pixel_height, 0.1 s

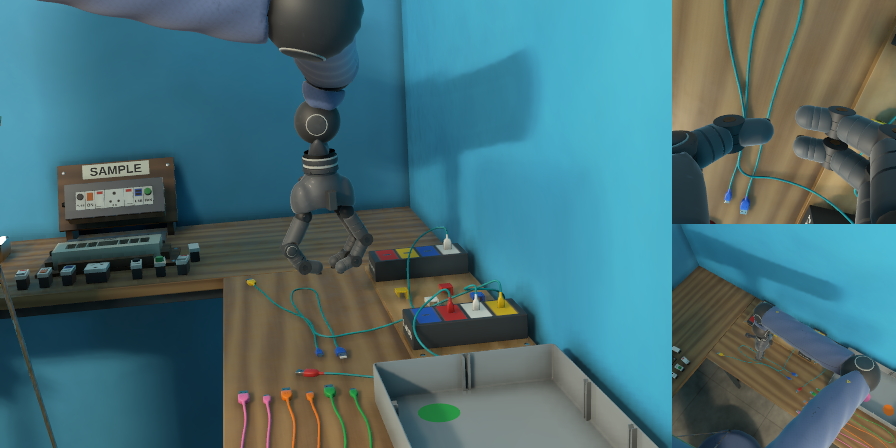R -43 460 1512, 0 100 6, 93 -2 37, 18, tips 0 -21 158, 15 19 160, -15 20 160. Base. Camera 537, -2 24 97, 100 6 0

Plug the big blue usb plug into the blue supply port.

R325275066493501499499t500500500i500499500m500500500 B500500500
